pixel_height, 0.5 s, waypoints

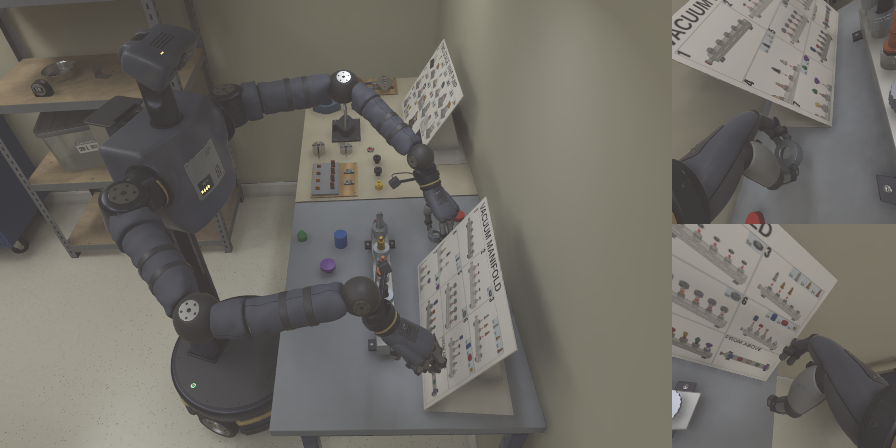R 101 910 527, 0 100 0, 95 0 -33, 58, tips 15 11 124, 24 83 125, 6 84 125, -10 40 66, -21 39 60. L 216 994 971, 0 100 0, -53 0 85, 38, tips 16 -19 124, 24 -72 125, 6 -72 125, -10 -40 60, -21 -40 54. Base. Camera 1062, -5 69 72, 100 7 0

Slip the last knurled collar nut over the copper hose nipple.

R413359153500502500501t500500500i500500500m500500500r500500499l500500500 L424219157500478500486t501483496i499509498m500510497r500499497l500499498 B500500499
